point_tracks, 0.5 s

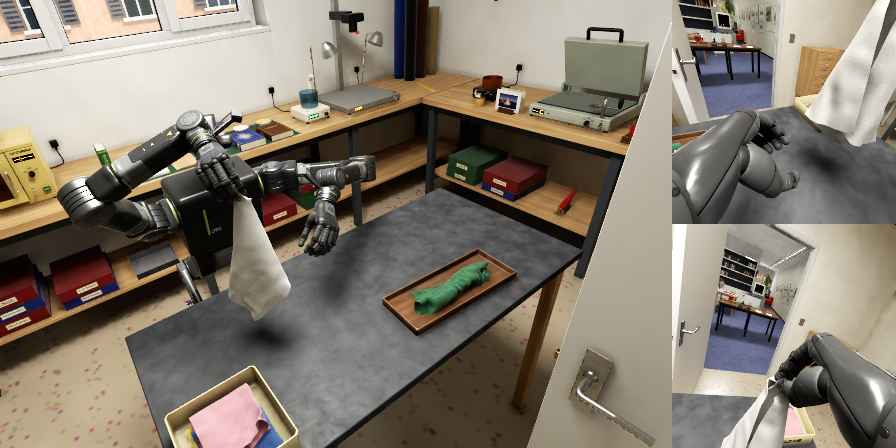R -209 -70 882, 53 84 9, 13 2 -99, 0, tips 11 45 122, 19 52 125, 3 56 126, -13 48 122, -27 50 110. L -83 60 1096, -52 85 4, -43 -31 85, 38, tips 15 -20 124, 21 -73 125, 4 -73 125, -12 -74 122, -28 -75 109. Base. Camera 823, -8 -84 -54
0: (209.6, 144.5, 0.872)
1: (240.5, 191.5, 0.892)
2: (239.5, 191.0, 0.872)
3: (0.011, 0.045, 0.122)
4: (0.019, 0.052, 0.125)
5: (0.003, 0.056, 0.126)
6: (-0.013, 0.048, 0.122)
7: (-0.027, 0.050, 0.110)
10: (327.4, 207.6, 1.091)
11: (300.9, 241.4, 1.121)
12: (308.6, 248.8, 1.071)
13: (0.015, -0.020, 0.124)
14: (0.021, -0.073, 0.125)
15: (0.004, -0.073, 0.125)
16: (-0.012, -0.074, 0.122)
17: (-0.028, -0.075, 0.109)
base: (0.000, 0.000, 0.000)

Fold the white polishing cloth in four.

0: (207.8, 146.8, 0.870)
1: (243.2, 190.8, 0.892)
2: (240.8, 191.5, 0.872)
3: (0.019, 0.071, 0.108)
4: (0.020, 0.035, 0.117)
5: (0.005, 0.043, 0.120)
7: (-0.027, 0.049, 0.110)
10: (327.4, 207.7, 1.091)
11: (300.8, 241.5, 1.120)
12: (308.5, 248.9, 1.071)
17: (-0.028, -0.076, 0.109)
